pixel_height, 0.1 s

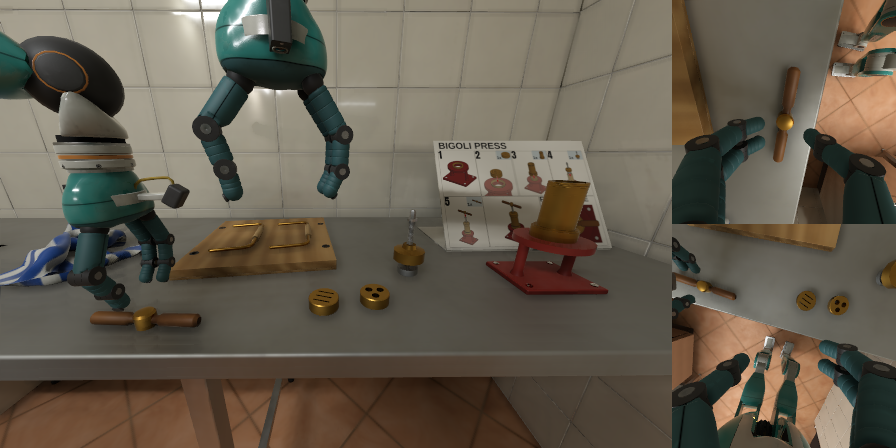R -53 28 227, -1 100 0, 94 1 34, 76, tips 0 -47 145, 12 46 147, -12 46 147. L -264 164 261, 0 100 1, 8 1 -100, 42, tips 0 30 145, 12 -29 147, -12 -28 146. Base. Head 0 17. Camera 229, 0 30 96, 100 0 0

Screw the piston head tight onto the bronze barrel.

R282182201t500500500i500500500m500501500 L138287058500513500501t500500500i500500500m500500500 E500500
